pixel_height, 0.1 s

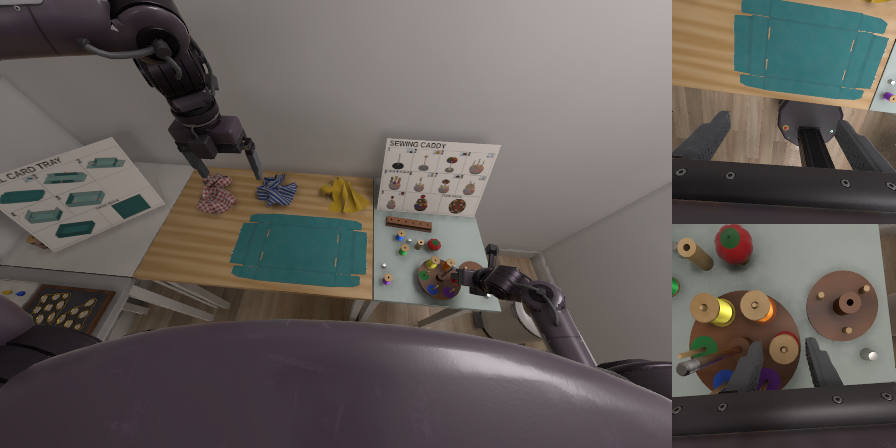R 420 731 239, 5 93 37, 99 0 -15, 44. L -229 358 351, 0 100 0, 100 0 -5, 110. Base. Camera 821, 0 85 52, 100 0 0

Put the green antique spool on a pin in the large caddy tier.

R464272111500501500500 L230171463 B500500500
